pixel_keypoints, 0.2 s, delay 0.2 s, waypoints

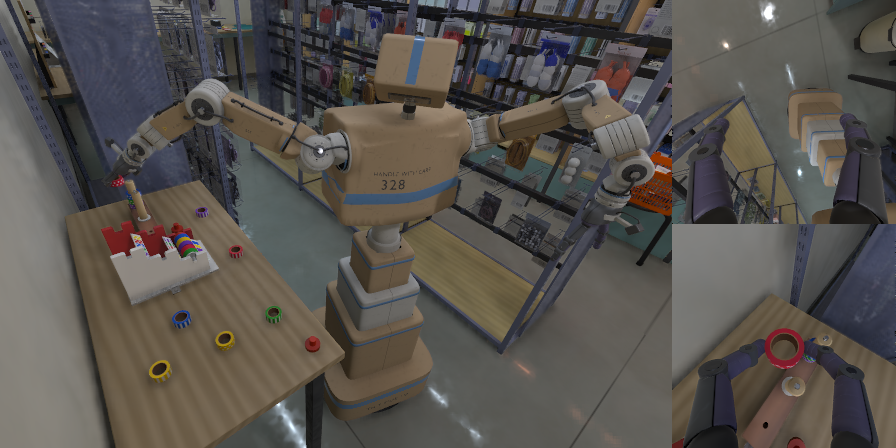R -720 -145 1104, -73 37 58, 32 -56 76, 38, tips 0 -27 146, 0 28 146. L 611 66 855, -5 80 60, -93 18 -31, 126, tips 0 75 146, 0 -74 147. Base. Camera 772, 5 -80 -60

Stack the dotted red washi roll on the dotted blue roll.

R300401553284427565295418552t500511497i500483496 L763480500718546500759529500
